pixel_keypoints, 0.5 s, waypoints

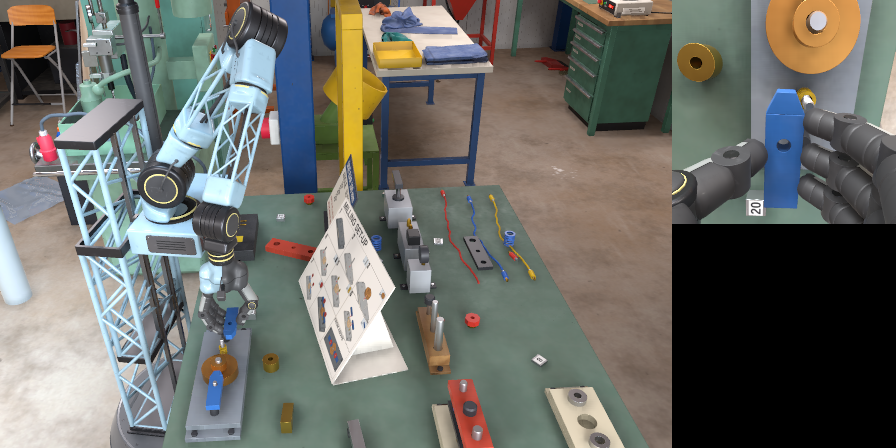R -262 232 1513, 2 86 51, -100 4 -3, 25, tips 0 -25 175, 30 23 178, 0 23 178, -30 23 178. Base. Camera 1103, -2 -85 -53

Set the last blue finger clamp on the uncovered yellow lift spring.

R384585494396643494384644495t500513496i500493498m500494498r500493498 B500500500
